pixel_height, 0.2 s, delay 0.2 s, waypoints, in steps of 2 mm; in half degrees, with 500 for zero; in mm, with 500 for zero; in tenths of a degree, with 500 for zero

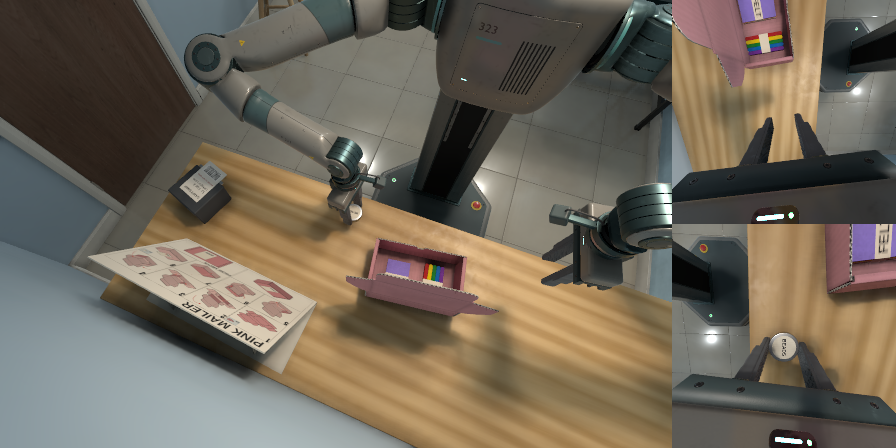R 7 899 416, 8 100 -5, -48 0 -88, 52. L 395 685 184, 1 100 0, 25 -1 97, 40. Base. Camera 1753, -4 92 39, 100 5 0

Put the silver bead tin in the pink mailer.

R350204449501501501492 L550268534 B500500500
